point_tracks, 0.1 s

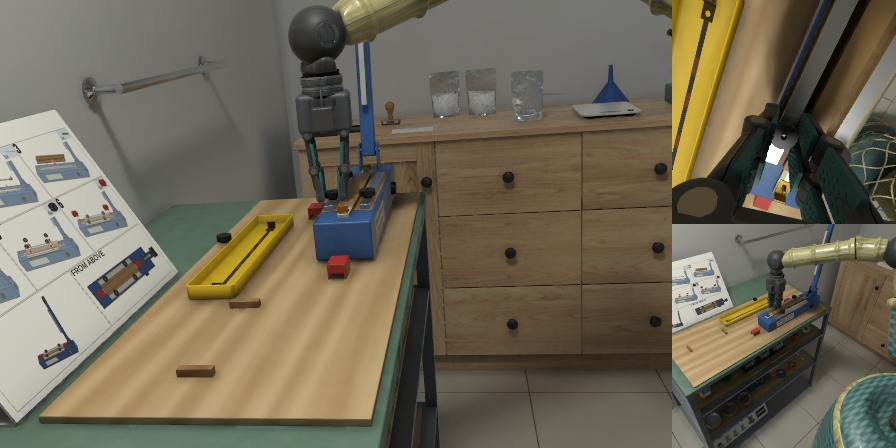R -7 -59 1114, 9 96 27, 99 -7 -7, 21. Base. Camera 353, -10 -96 -28
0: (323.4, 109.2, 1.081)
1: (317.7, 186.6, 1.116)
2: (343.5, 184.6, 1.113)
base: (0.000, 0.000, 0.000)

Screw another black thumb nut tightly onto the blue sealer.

0: (322.6, 109.4, 1.081)
1: (320.3, 186.4, 1.117)
2: (340.9, 184.9, 1.112)
